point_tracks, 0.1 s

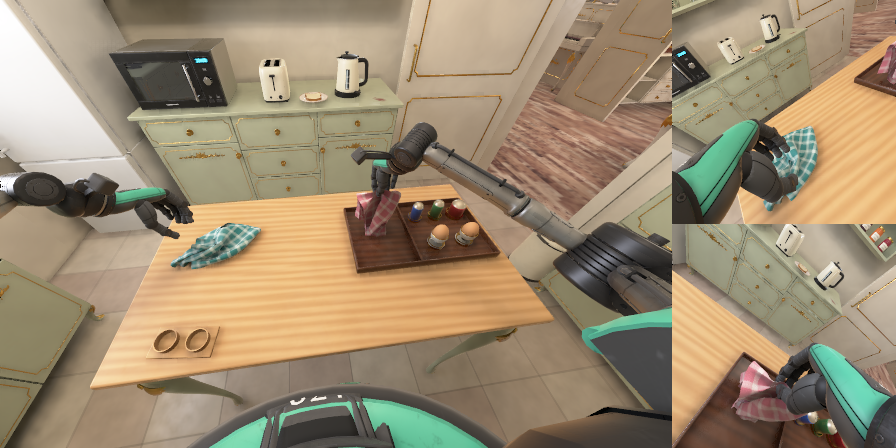R 118 -89 628, 0 68 74, -13 -73 67, 0, tips 15 44 122, 21 57 125, 4 56 123, -13 53 122, -28 55 109. L -366 5 527, 29 68 67, -12 72 -68, 33, tips 15 -23 124, 21 -71 126, 4 -71 125, -13 -72 122, -28 -74 109. Base. Head -8 46. Camera 564, 0 -68 -74
0: (384.4, 152.2, 0.540)
1: (378.2, 193.4, 0.621)
2: (376.4, 188.9, 0.635)
3: (0.015, 0.044, 0.122)
4: (0.021, 0.057, 0.125)
5: (0.004, 0.056, 0.123)
6: (-0.013, 0.053, 0.122)
7: (-0.028, 0.055, 0.109)
10: (133.7, 184.5, 0.446)
11: (172.3, 233.7, 0.509)
12: (185.9, 217.2, 0.545)
13: (0.015, -0.023, 0.124)
14: (0.021, -0.071, 0.126)
15: (0.004, -0.071, 0.125)
16: (-0.013, -0.072, 0.122)
17: (-0.028, -0.074, 0.109)
base: (0.000, 0.000, 0.000)
head: (-0.140, 0.804)

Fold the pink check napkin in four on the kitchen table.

0: (381.4, 138.9, 0.488)
1: (375.1, 186.1, 0.568)
2: (373.2, 181.4, 0.582)
3: (0.017, 0.056, 0.117)
4: (0.020, 0.048, 0.121)
5: (0.004, 0.055, 0.123)
10: (130.5, 182.8, 0.446)
11: (173.4, 231.7, 0.503)
12: (187.3, 215.2, 0.540)
